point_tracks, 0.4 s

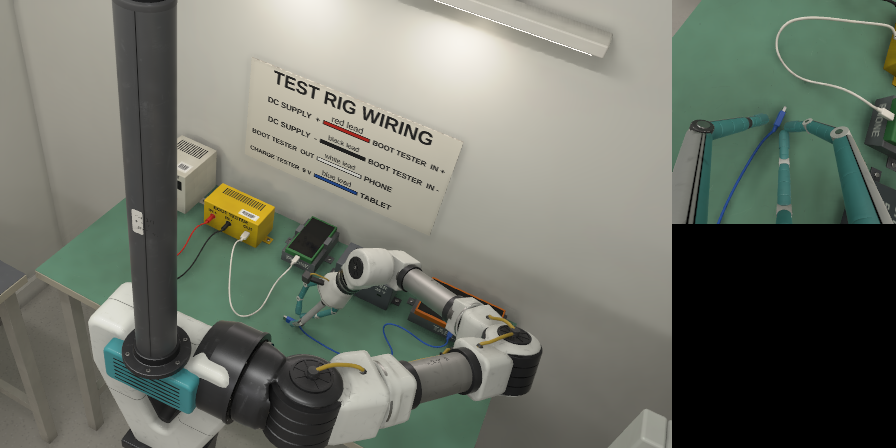R -86 219 1513, -53 44 72, 48 -54 69, 17, tips 0 -31 200, 6 4 199, -6 4 200. Base. Camera 1233, 16 -72 -68
0: (325.4, 295.7, 1.427)
1: (295.4, 318.6, 1.500)
2: (303.4, 308.7, 1.526)
3: (0.000, -0.031, 0.200)
4: (0.006, 0.004, 0.199)
5: (-0.006, 0.004, 0.200)
base: (0.000, 0.000, 0.000)

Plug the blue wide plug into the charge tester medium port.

0: (320.7, 301.7, 1.446)
1: (291.6, 323.5, 1.521)
2: (299.5, 313.9, 1.546)
3: (0.000, -0.030, 0.199)
4: (0.006, 0.003, 0.199)
5: (-0.005, 0.003, 0.200)
